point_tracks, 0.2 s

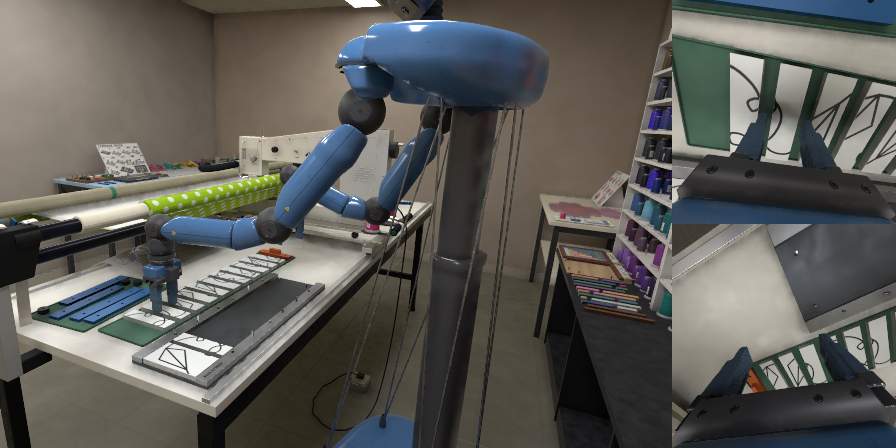R -167 51 1471, -5 97 25, -61 17 -77, 94. L -488 225 1171, -5 97 25, 40 -21 89, 46. Base. Camera 1422, 5 -97 -25
0: (288.9, 204.3, 1.441)
1: (299.1, 234.1, 1.515)
2: (276.7, 240.4, 1.427)
10: (161.3, 262.2, 1.141)
11: (172.5, 297.6, 1.201)
12: (154.7, 306.5, 1.142)
base: (0.000, 0.000, 0.000)

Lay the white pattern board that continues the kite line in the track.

10: (161.7, 264.4, 1.144)
11: (172.9, 299.6, 1.203)
12: (155.2, 308.6, 1.144)
